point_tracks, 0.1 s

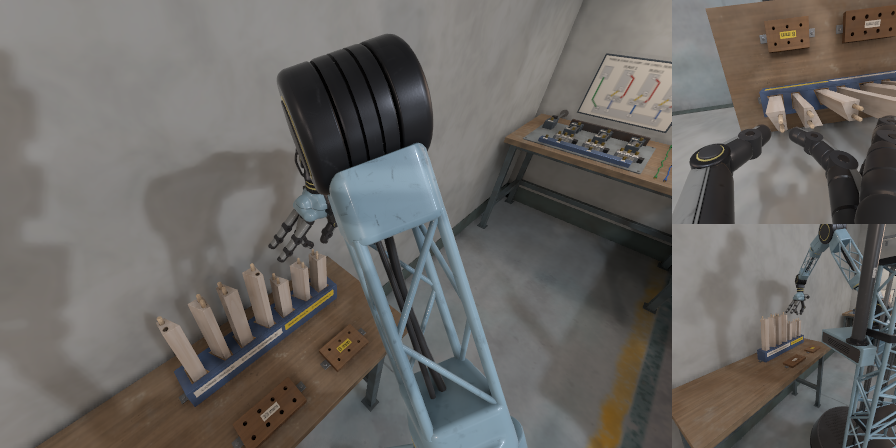R -60 48 903, -6 80 60, -84 29 -46, 23, tips 0 -30 176, 30 121 160, 0 17 178, -30 121 161. Base. Camera 908, 0 -77 -64
0: (315.3, 205.2, 0.831)
1: (320.8, 236.9, 0.913)
2: (308.2, 241.4, 0.894)
3: (0.000, -0.030, 0.176)
4: (0.030, 0.121, 0.160)
5: (0.000, 0.017, 0.178)
6: (-0.030, 0.121, 0.161)
base: (0.000, 0.000, 0.000)

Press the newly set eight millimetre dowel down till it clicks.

0: (315.3, 205.2, 0.831)
1: (319.5, 237.4, 0.911)
2: (309.6, 240.9, 0.896)
3: (0.000, -0.024, 0.176)
4: (0.030, 0.124, 0.157)
5: (0.000, 0.012, 0.178)
6: (-0.030, 0.125, 0.157)
